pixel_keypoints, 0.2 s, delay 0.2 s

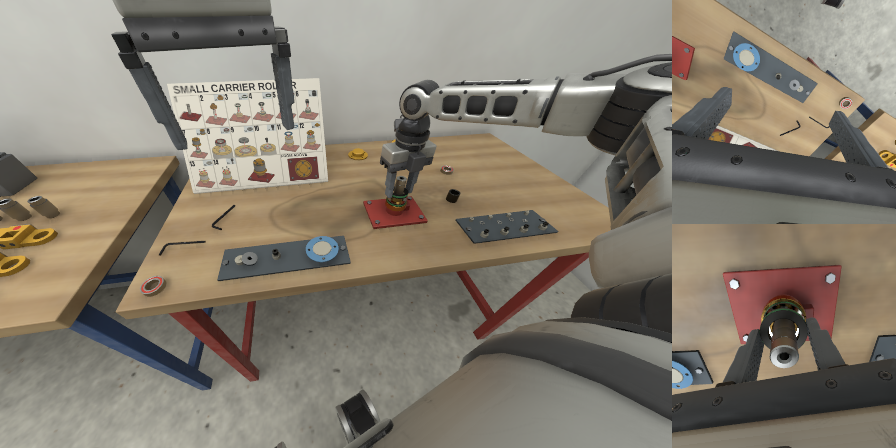R 163 -88 576, 0 72 70, 95 -23 23, 49. L -115 -113 258, 0 71 70, -89 32 -32, 110. Base. Camera 420, 0 -71 -70

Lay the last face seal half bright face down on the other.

R571391522551458522570452517 L352129499 B500500500
